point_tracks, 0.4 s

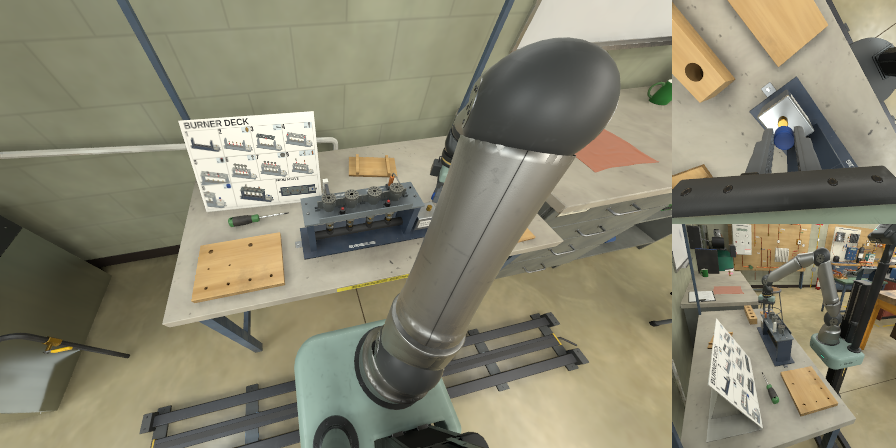R 305 -86 687, 1 61 79, -33 75 -57, 23. Base. Camera 635, 0 -60 -80
0: (452.1, 161.6, 0.592)
1: (436.8, 189.6, 0.699)
2: (435.8, 199.3, 0.675)
base: (0.000, 0.000, 0.000)

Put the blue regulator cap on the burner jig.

0: (448.7, 165.7, 0.605)
1: (433.9, 195.0, 0.706)
2: (433.5, 199.5, 0.695)
